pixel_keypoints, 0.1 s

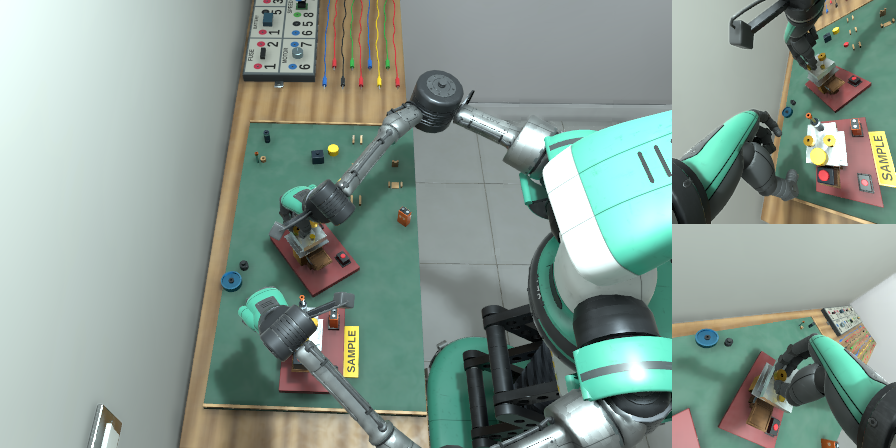R -77 10 1221, 0 57 82, -56 -68 47, 11, tips 14 33 124, 24 59 125, 5 59 124, -10 43 56, -22 41 51. L -103 182 1057, 0 57 82, 48 72 -50, 38, tips 15 -10 114, 15 -83 115, 6 -43 74, -10 -41 66, -22 -39 60. Base. Camera 1157, 0 -57 -82

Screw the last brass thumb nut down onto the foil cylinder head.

R458451499464509501459501497t501503499i499499500m500499499r500500500l500500500 L435606500449674499433631501t500500500i500500500m500500499r500500500l500500500 B500500500
